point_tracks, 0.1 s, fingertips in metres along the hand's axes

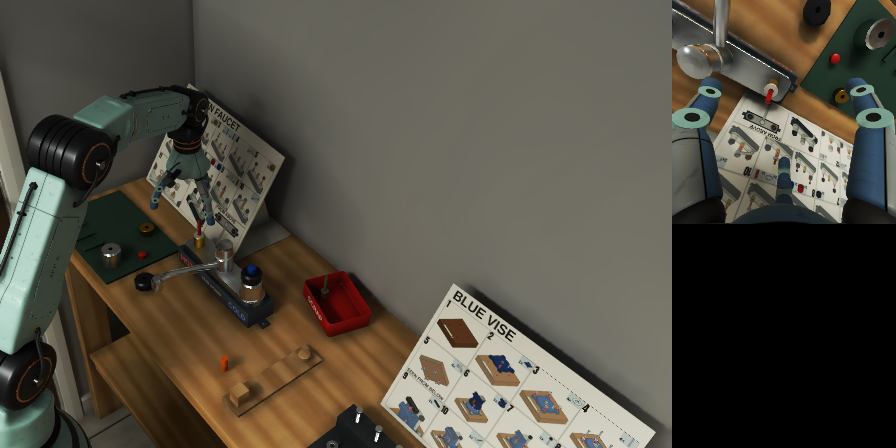R -337 -51 1500, -10 77 63, -68 -52 52, 142, tips 0 -81 147, 70 40 147, -70 41 147. Base. Camera 1125, 11 -77 -63
0: (187.2, 157.5, 1.425)
1: (209.6, 218.8, 1.458)
2: (170.1, 183.9, 1.543)
3 thumb: (0.000, -0.081, 0.147)
4 index: (0.070, 0.040, 0.147)
5 middle: (-0.070, 0.041, 0.147)
base: (0.000, 0.000, 0.000)

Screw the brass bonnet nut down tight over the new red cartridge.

3 thumb: (0.000, -0.082, 0.146)
4 index: (0.071, 0.041, 0.147)
5 middle: (-0.071, 0.041, 0.147)
